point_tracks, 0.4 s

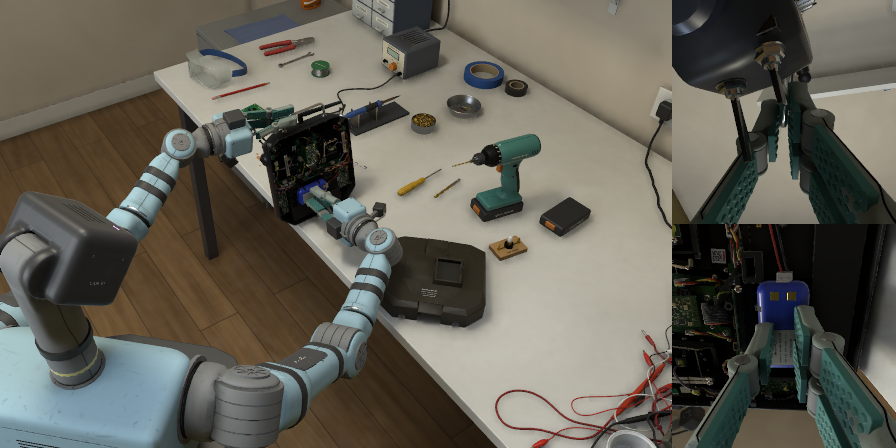R -38 -58 1479, -57 -45 69, 8 80 59, 15. L -99 -214 1390, 86 -31 40, -49 -71 51, 5. Camera 1043, 0 -73 -68
0: (349.6, 221.1, 1.397)
1: (316.5, 189.6, 1.469)
2: (318.0, 202.8, 1.490)
10: (231.7, 132.7, 1.341)
11: (283.4, 113.6, 1.396)
12: (289.1, 121.5, 1.383)

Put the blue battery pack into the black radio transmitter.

0: (351.6, 223.0, 1.394)
1: (319.1, 191.1, 1.467)
2: (320.4, 204.5, 1.487)
10: (233.6, 136.7, 1.353)
11: (285.7, 120.3, 1.408)
12: (290.1, 126.3, 1.397)
